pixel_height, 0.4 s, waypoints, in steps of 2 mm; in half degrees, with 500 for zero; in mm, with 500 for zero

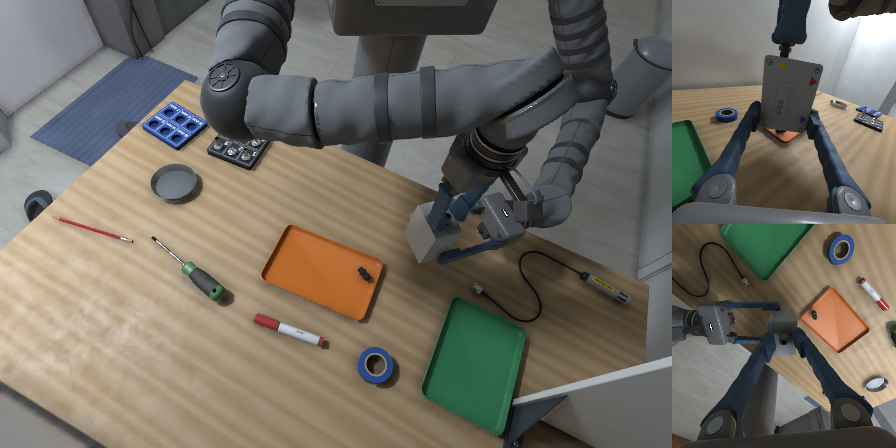R 232 524 337, 1 100 2, -87 2 -49, 28. L 251 635 358, -94 0 -33, -33 0 94, 69. Camera 1517, 9 86 51, 100 -10 0

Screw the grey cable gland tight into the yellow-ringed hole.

R445217492500499500500 L436236441500500500490
